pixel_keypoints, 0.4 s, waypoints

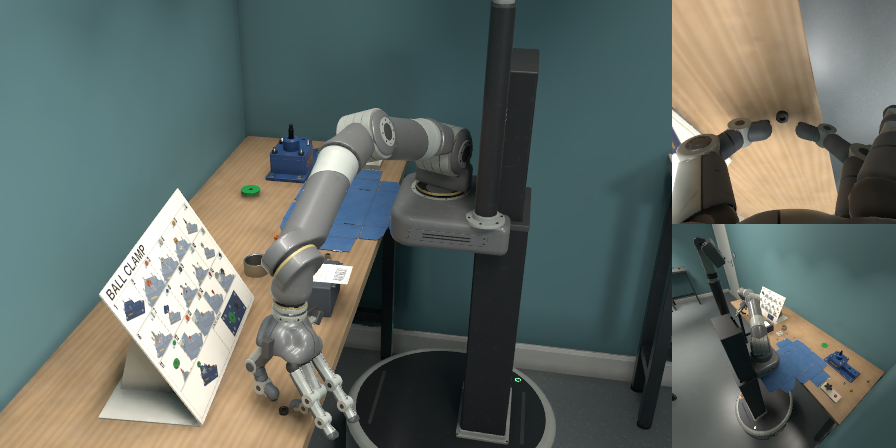R -92 320 1419, -7 93 35, 82 26 -51, 29, tips 0 -27 158, 30 125 157, 0 25 160, -30 123 159. Base. Camera 953, -1 -89 -45

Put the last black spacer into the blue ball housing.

R451687505436767506459784504t500500500i500500500m500500499r500502498
